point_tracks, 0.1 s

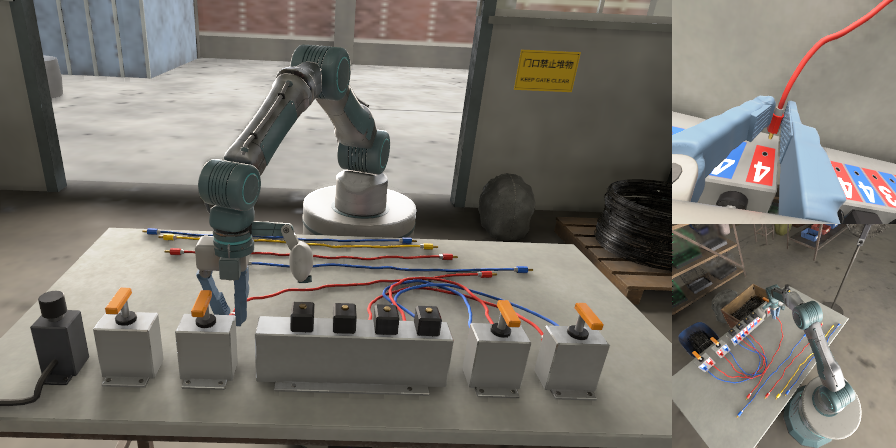R -178 164 900, -4 91 41, 100 4 2, 13. Base. Camera 1369, 4 -91 -40
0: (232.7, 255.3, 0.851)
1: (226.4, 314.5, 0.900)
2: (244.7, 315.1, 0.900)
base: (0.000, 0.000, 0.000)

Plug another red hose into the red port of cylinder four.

0: (231.5, 257.0, 0.843)
1: (226.9, 316.7, 0.892)
2: (242.0, 317.1, 0.892)
